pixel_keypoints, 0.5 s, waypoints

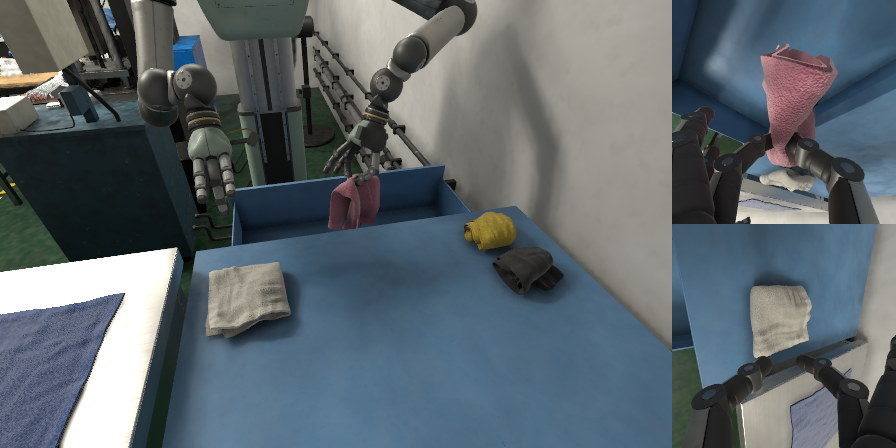R -216 -34 661, 21 98 3, 23 -2 -97, 24, tips 0 -22 145, 23 102 129, 0 20 146, -23 103 129. L 49 -113 878, -30 90 31, 76 42 -49, 1, tips 0 10 143, 23 -78 145, 0 -8 146, -23 -78 145. Base. Camera 1378, -2 -78 -62

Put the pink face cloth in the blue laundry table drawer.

R373380500388473496386471504t500500500i500501499m500500500r500500500 L542357472528429488525425486t500479489i500500500m500534478r500500499
